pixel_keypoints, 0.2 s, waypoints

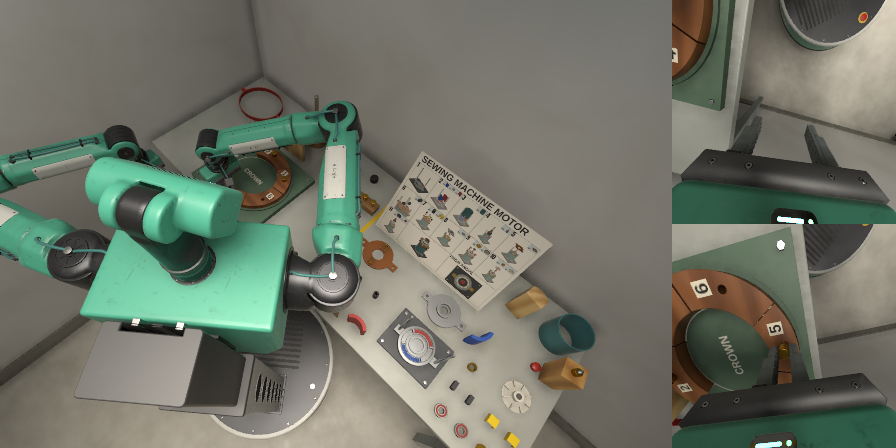R -360 -123 1115, -6 46 89, -73 58 -35, 16. L -576 -119 1075, -4 47 88, -62 68 -39, 63. Base. Camera 1015, 4 -47 -88

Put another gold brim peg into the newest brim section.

R383413504394442501389448506 L303409500 B500500500
